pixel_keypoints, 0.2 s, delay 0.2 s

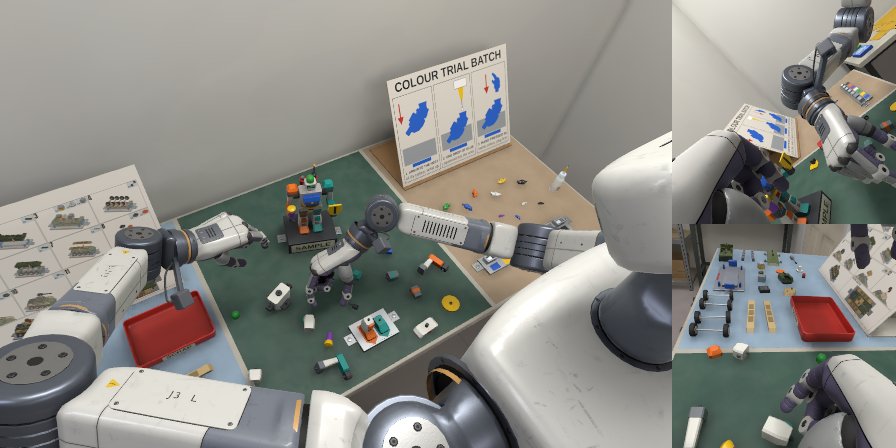R -16 165 971, -3 92 38, -99 2 -13, 30, tips 15 15 125, 15 78 125, 6 43 74, -10 40 66, -22 39 59. L -162 57 883, 31 32 89, -78 62 5, 25, tips 15 -19 124, 15 -75 126, 6 -43 74, -10 -40 66, -21 -39 60. Base. Camera 960, 5 -61 -79

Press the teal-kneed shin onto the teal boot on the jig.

R474557525486633513460633516t500500500i500500500m500500500r500500500l500500500 L374505495404545493419524493t500501500i500500500m500500500r500500500l500500500 B500500500
